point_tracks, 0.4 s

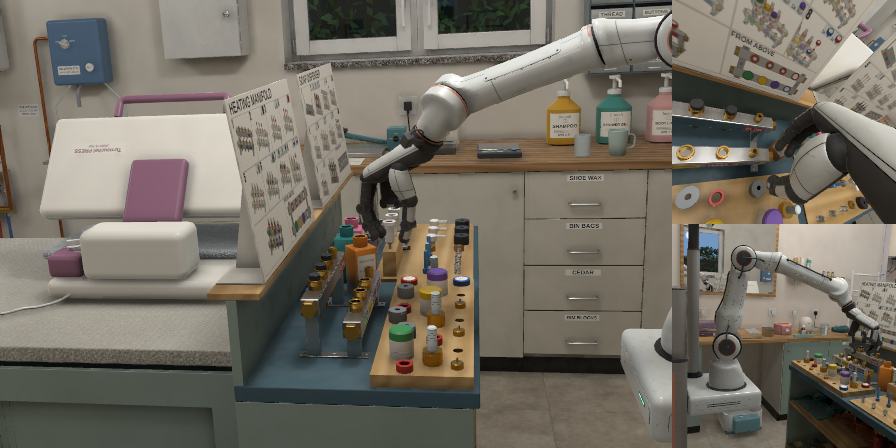R 105 14 1586, 5 97 25, -76 -12 64, 44, tips 21 29 177, 33 94 178, 8 95 178, -14 57 94, -30 56 85. Base. Camera 1435, -5 -97 -25
0: (385.5, 171.0, 1.557)
1: (400.5, 232.2, 1.566)
2: (374.9, 228.0, 1.607)
3: (0.021, 0.029, 0.177)
4: (0.033, 0.094, 0.178)
5: (0.008, 0.095, 0.178)
6: (-0.014, 0.057, 0.094)
7: (-0.030, 0.056, 0.085)
base: (0.000, 0.000, 0.000)

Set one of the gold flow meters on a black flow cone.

0: (398.4, 173.6, 1.573)
1: (410.0, 233.2, 1.590)
2: (390.7, 230.9, 1.615)
3: (0.022, 0.044, 0.175)
4: (0.033, 0.085, 0.177)
5: (0.008, 0.086, 0.177)
6: (-0.014, 0.057, 0.092)
7: (-0.029, 0.056, 0.083)
